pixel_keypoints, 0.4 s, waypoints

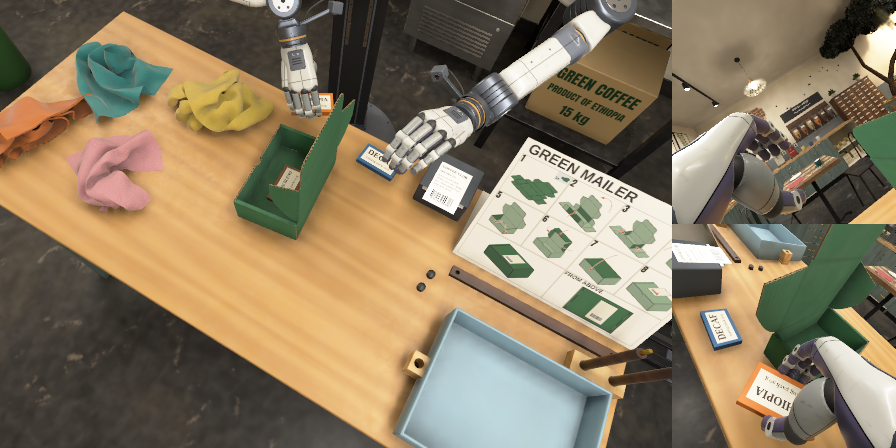R -49 -288 1001, 17 40 90, 9 90 -42, 53, tips 16 11 124, 21 78 125, 4 78 125, -13 78 121, -27 76 109. L 101 -104 713, -68 70 20, 34 7 94, 52, tips 15 -13 125, 21 -80 126, 4 -80 125, -12 -81 122, -27 -83 109. Base. Camera 884, 7 -43 -90

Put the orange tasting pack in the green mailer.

R446259483456298484464326493t500516499i500492499m499496500r500497500l500499500 L611325500563412497554400504t500500500i500500500m500500501r500501500l500501500 B500500500
